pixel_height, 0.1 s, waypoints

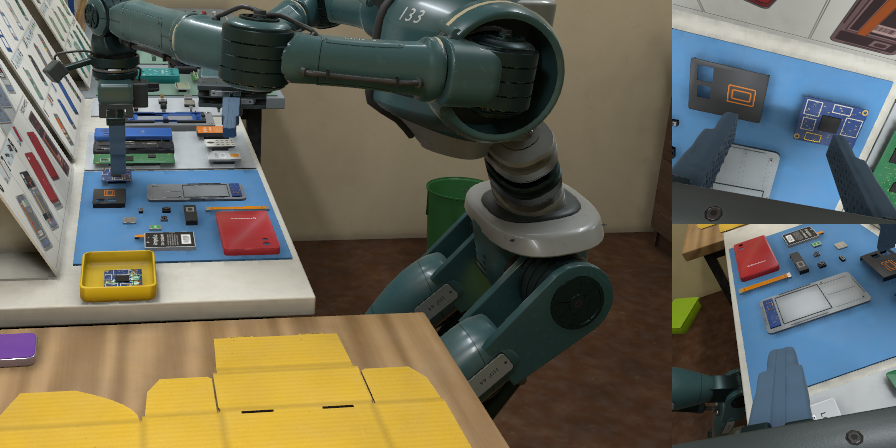R -149 421 1572, 4 46 -89, -100 0 -4, 0. L -299 438 1442, 1 100 1, -19 0 98, 72. Base. Camera 487, 2 34 94, 100 -5 0

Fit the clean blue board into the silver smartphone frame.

R229127066500500500500 L117148049499501500500 B500500500
